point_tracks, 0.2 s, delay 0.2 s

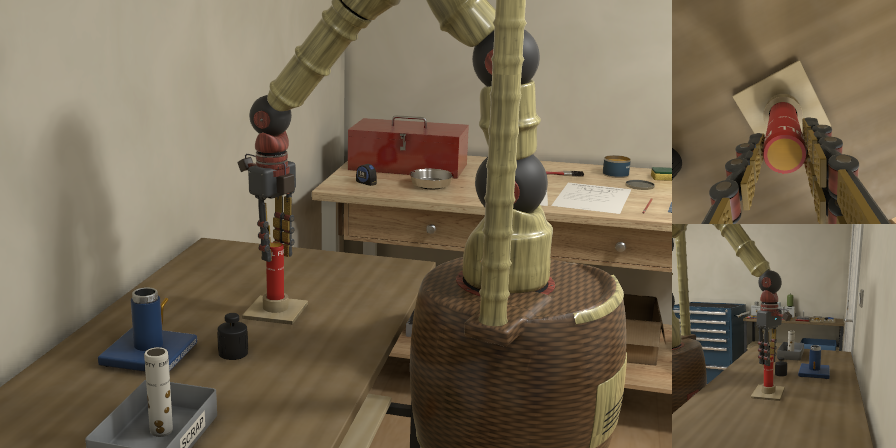R -127 50 1872, 1 95 32, 65 -25 72, 35. Camera 1628, 0 -95 -31
0: (271.8, 191.4, 1.834)
1: (264.2, 250.8, 1.853)
2: (282.6, 243.7, 1.892)

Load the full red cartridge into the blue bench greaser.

0: (270.8, 158.7, 1.813)
1: (263.8, 218.9, 1.832)
2: (281.2, 213.0, 1.869)
